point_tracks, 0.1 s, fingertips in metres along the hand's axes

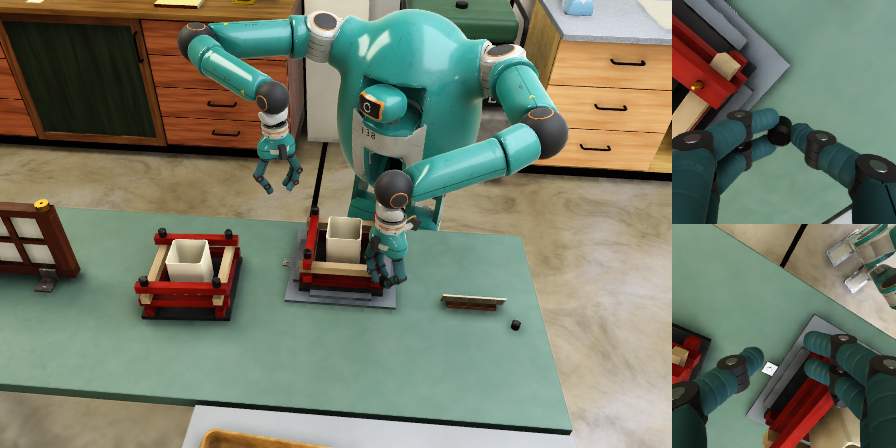R -140 -94 1318, -2 77 64, 88 -30 38, 30, tips 0 -24 146, 12 23 147, -12 23 146. L 103 115 1134, -1 76 65, 58 54 -61, 8, tips 0 12 144, 12 -12 146, -12 -13 146. Base. Camera 945, 1 -76 -65
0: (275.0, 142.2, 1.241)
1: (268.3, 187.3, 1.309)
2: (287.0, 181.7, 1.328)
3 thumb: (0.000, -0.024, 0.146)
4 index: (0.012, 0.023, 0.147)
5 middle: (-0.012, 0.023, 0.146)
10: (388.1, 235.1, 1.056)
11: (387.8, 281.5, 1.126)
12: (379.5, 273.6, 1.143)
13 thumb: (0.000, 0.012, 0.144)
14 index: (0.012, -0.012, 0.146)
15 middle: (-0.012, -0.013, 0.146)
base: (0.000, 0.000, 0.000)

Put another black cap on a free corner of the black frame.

0: (274.9, 142.2, 1.241)
1: (268.3, 187.2, 1.309)
2: (286.9, 181.7, 1.328)
4 index: (0.012, 0.022, 0.147)
5 middle: (-0.012, 0.022, 0.147)
10: (380.5, 215.2, 1.068)
11: (379.6, 260.9, 1.141)
12: (373.7, 255.5, 1.153)
13 thumb: (0.000, -0.001, 0.139)
14 index: (0.012, -0.002, 0.142)
15 middle: (-0.012, -0.002, 0.142)
